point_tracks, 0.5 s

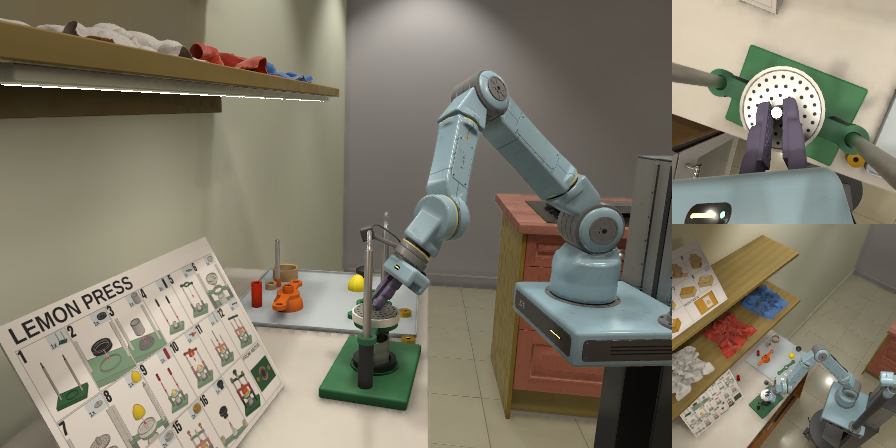R 75 139 978, -62 78 -2, -30 -21 93, 11. Base. Camera 495, 1 -98 -22
0: (415.9, 247.7, 0.980)
1: (378.6, 301.6, 0.964)
2: (372.5, 295.8, 0.992)
base: (0.000, 0.000, 0.000)

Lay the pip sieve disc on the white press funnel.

0: (415.5, 254.6, 0.984)
1: (377.9, 308.0, 0.969)
2: (372.5, 302.8, 0.994)
